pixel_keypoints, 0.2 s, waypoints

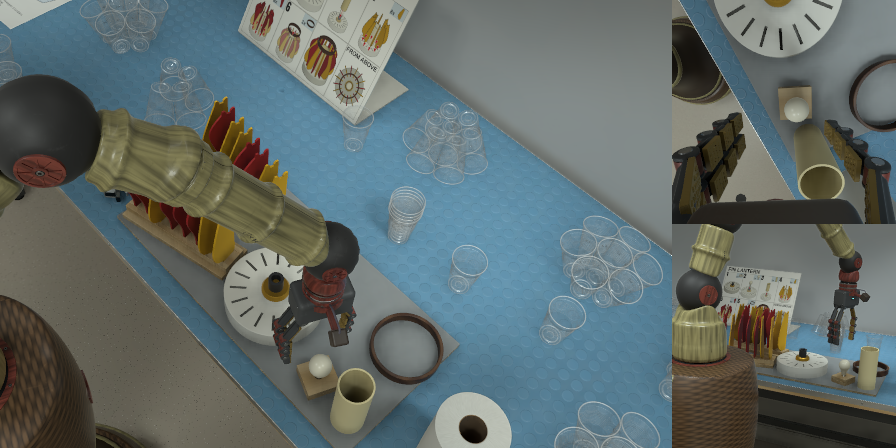R -39 198 1186, -11 58 81, 93 -23 29, 92. Base. Camera 2096, 9 -58 -81

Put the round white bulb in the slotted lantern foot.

R489637525463699525502670521
